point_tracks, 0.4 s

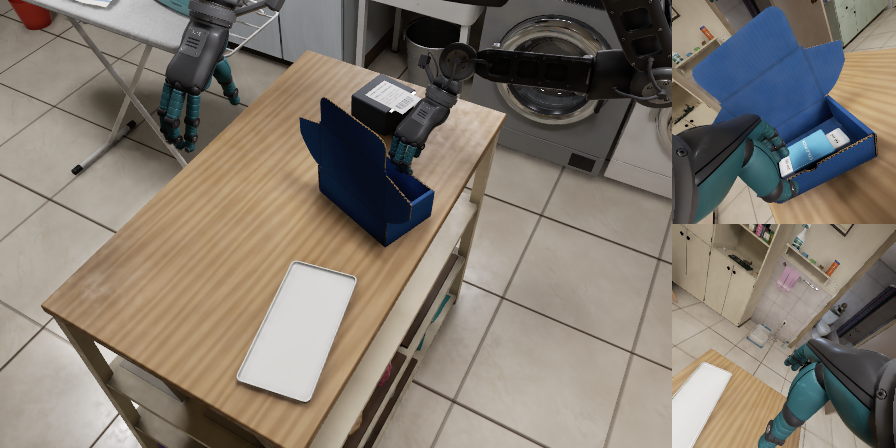R -186 -154 901, 1 65 76, -49 66 -56, 96, tips 15 -12 123, 21 106 124, 4 106 125, -13 107 122. L 152 -138 1279, 0 65 76, 72 -53 45, 36, tips 15 -21 124, 21 -72 125, 4 -72 125, -13 -73 122. Base. Camera 1837, -1 -65 -76
0: (194.5, 48.6, 0.811)
1: (232.9, 97.6, 0.934)
2: (185.0, 142.0, 0.869)
3: (0.015, -0.012, 0.123)
4: (0.021, 0.106, 0.124)
5: (0.004, 0.106, 0.125)
6: (-0.013, 0.107, 0.122)
10: (412.9, 112.4, 1.188)
11: (416.0, 151.0, 1.292)
12: (398.3, 163.8, 1.266)
13: (0.015, -0.021, 0.124)
14: (0.021, -0.072, 0.125)
15: (0.004, -0.072, 0.125)
16: (-0.013, -0.073, 0.122)
base: (0.000, 0.000, 0.000)

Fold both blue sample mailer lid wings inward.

0: (194.6, 48.5, 0.811)
1: (233.0, 97.6, 0.934)
2: (185.1, 142.0, 0.869)
10: (412.9, 112.3, 1.188)
11: (415.9, 151.0, 1.292)
12: (398.3, 163.8, 1.266)
14: (0.022, -0.072, 0.125)
16: (-0.012, -0.073, 0.121)
base: (-0.042, 0.000, 0.002)
